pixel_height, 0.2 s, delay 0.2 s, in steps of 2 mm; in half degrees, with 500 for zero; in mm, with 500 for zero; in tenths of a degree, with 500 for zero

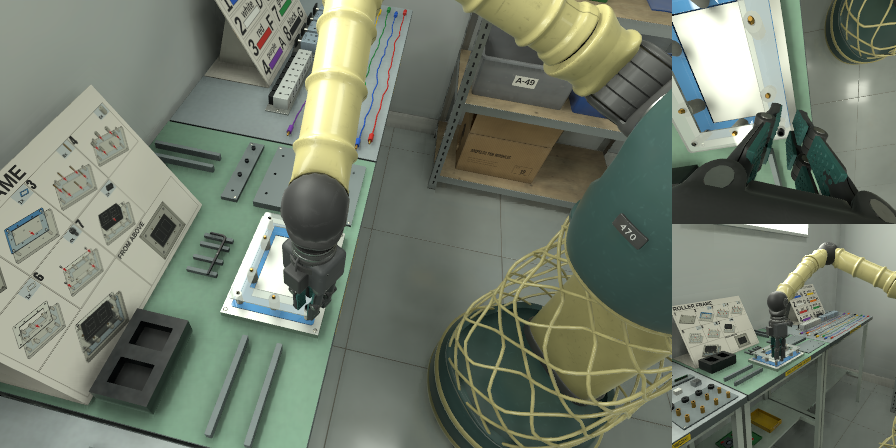R 2 640 357, 1 100 0, 77 -1 -63, 18. Base. Camera 1568, 5 77 63, 100 -6 0

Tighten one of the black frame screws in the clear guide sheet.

R306296464500408500500 B500500500
